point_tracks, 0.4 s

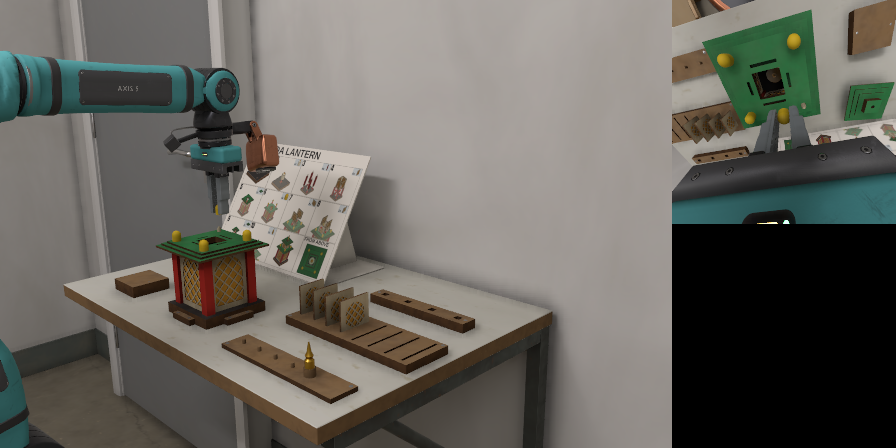R -227 -33 1371, 3 97 24, -68 -16 72, 16. Camera 502, -2 -97 -25
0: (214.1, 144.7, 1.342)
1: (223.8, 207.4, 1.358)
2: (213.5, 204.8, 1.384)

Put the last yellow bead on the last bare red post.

0: (212.8, 153.0, 1.379)
1: (219.8, 213.3, 1.401)
2: (214.1, 211.8, 1.416)
